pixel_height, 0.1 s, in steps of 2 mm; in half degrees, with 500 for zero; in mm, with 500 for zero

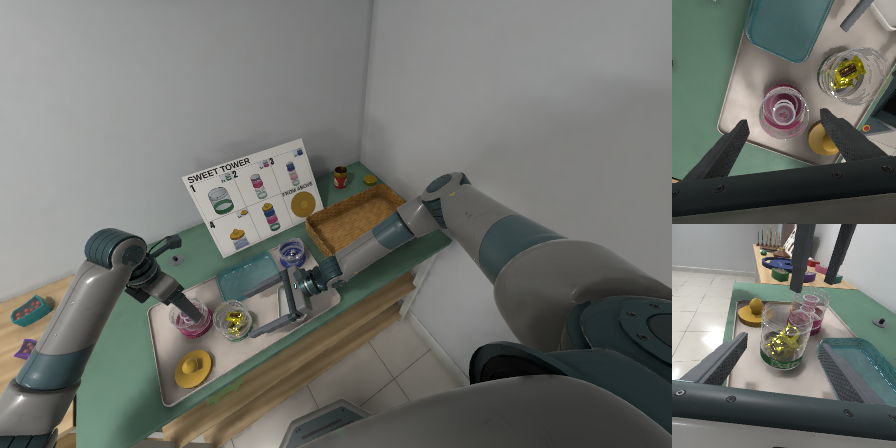R -231 707 286, -88 37 -29, -31 0 95, 108. L -409 659 283, 0 100 0, 89 0 -45, 108. Camera 1580, 0 76 66, 100 0 0

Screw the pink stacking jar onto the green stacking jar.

R245315433 L180307458500517500500
